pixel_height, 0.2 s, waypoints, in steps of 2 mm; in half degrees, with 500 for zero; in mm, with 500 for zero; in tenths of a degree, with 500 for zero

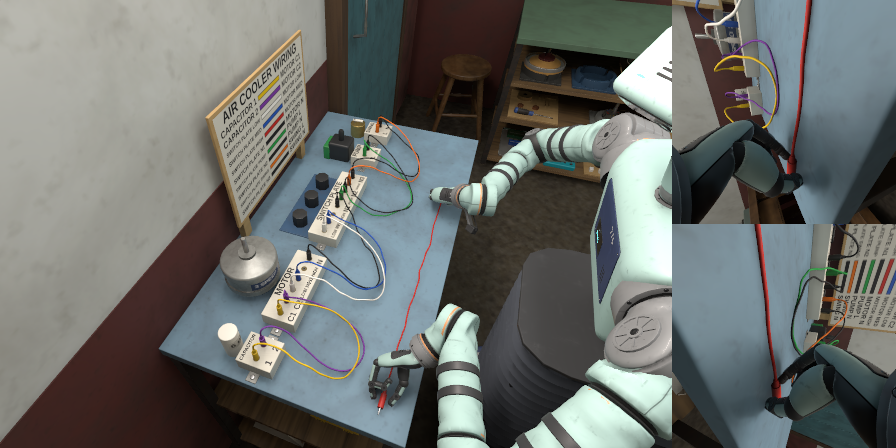R 292 811 841, 27 70 66, -92 0 38, 12, tips 12 22 105, 12 57 105, 5 37 62. L 77 811 284, -25 71 -66, 94 0 -35, 12, tips 12 -22 104, 12 -57 105, 5 -36 62. Base. Camera 1581, -1 74 68, 100 2 0

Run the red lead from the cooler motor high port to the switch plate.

R441197384500500500500t500500500i500500500m500500500 L382396384500500500501t501500500i500500500m500500500 B500500500
